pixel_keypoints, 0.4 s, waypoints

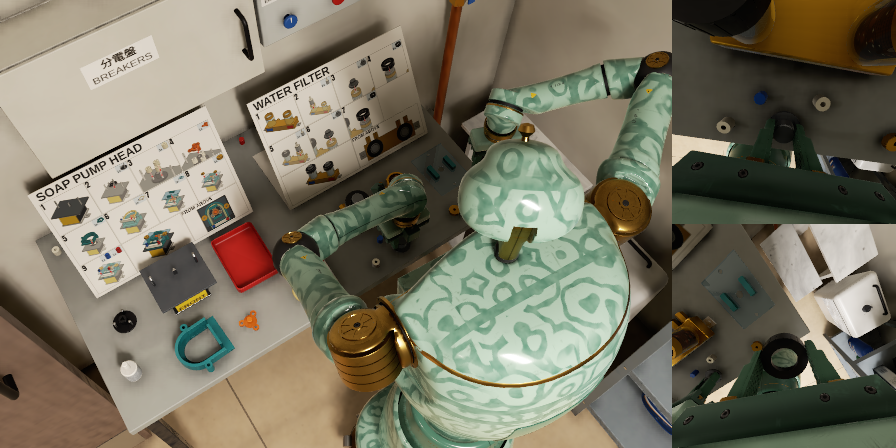R 356 -140 1610, 3 48 88, 98 -18 7, 56. L 155 38 1650, 2 47 88, 87 -44 21, 26. Base. Camera 1502, -2 -47 -88

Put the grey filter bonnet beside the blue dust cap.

R660363500637412500665404500 L567486500575513502551532499 B500500500
